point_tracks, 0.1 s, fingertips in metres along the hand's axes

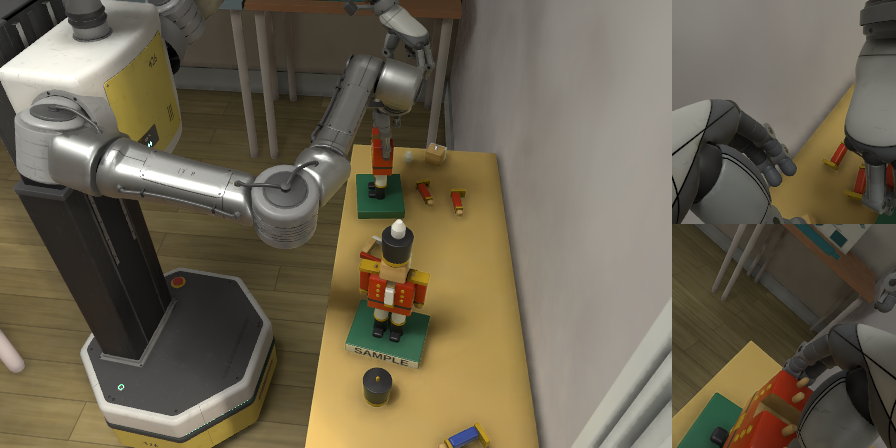R 104 -184 1232, 2 72 70, -1 -70 72, 72, tips 11 5 134, 26 93 136, 7 93 135, -11 46 60. L 155 -331 1236, 2 73 68, -88 -32 36, 37, tips 14 -24 134, 25 -77 135, 7 -77 135, -11 -43 71. Base. Camera 899, -1 -72 -70
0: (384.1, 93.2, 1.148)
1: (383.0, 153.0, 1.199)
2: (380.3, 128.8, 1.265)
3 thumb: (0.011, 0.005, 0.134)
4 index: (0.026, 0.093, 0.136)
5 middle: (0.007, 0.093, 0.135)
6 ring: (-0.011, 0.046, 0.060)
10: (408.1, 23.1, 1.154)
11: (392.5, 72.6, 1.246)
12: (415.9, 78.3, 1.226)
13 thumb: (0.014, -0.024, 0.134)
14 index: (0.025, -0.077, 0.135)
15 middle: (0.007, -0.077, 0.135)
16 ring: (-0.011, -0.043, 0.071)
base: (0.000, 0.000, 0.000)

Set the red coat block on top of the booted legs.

0: (384.1, 98.3, 1.157)
1: (382.7, 155.4, 1.212)
2: (380.4, 135.2, 1.268)
3 thumb: (0.013, 0.051, 0.125)
4 index: (0.024, 0.071, 0.133)
5 middle: (0.006, 0.070, 0.130)
13 thumb: (0.014, -0.023, 0.134)
